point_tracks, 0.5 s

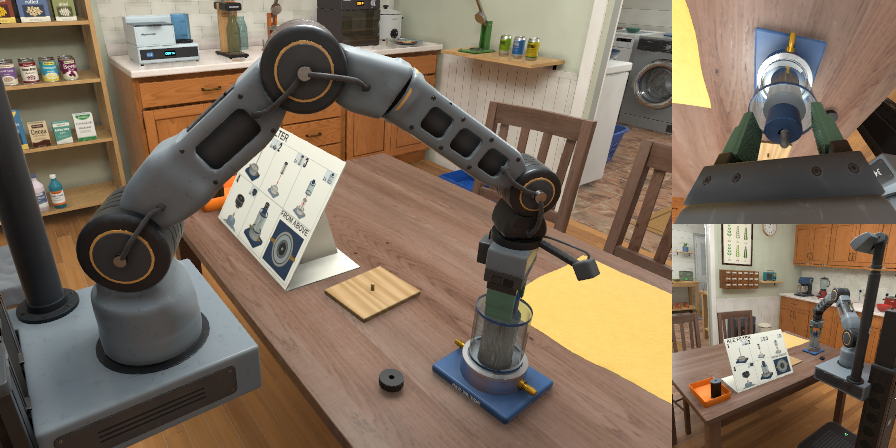R 259 114 765, 1 89 45, -53 38 -76, 62. Base. Camera 1358, 0 -90 -45
0: (516.8, 227.8, 0.711)
1: (511.4, 284.7, 0.796)
2: (496.8, 311.3, 0.734)
base: (0.000, 0.000, 0.000)

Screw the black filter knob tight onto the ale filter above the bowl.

0: (519.9, 209.2, 0.697)
1: (514.2, 269.0, 0.782)
2: (499.4, 294.9, 0.720)
base: (0.000, 0.000, 0.001)
